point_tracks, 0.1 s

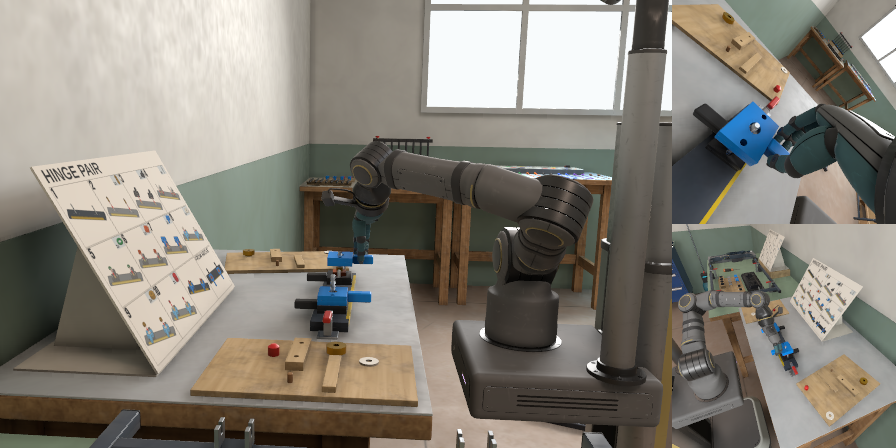R 48 62 1198, -5 98 19, 5 -18 98, 12, tips 12 27 104, 20 52 105, 5 52 105. Base. Camera 327, 2 -99 -17
0: (363.3, 193.9, 1.176)
1: (359.7, 257.0, 1.182)
2: (360.0, 253.1, 1.214)
3: (0.012, 0.027, 0.104)
4: (0.020, 0.052, 0.105)
5: (0.005, 0.052, 0.105)
base: (0.000, 0.000, 0.000)

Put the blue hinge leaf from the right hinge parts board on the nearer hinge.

0: (363.1, 197.6, 1.177)
1: (359.5, 259.8, 1.189)
2: (359.6, 257.3, 1.209)
3: (0.015, 0.050, 0.095)
4: (0.018, 0.039, 0.100)
5: (0.004, 0.041, 0.100)
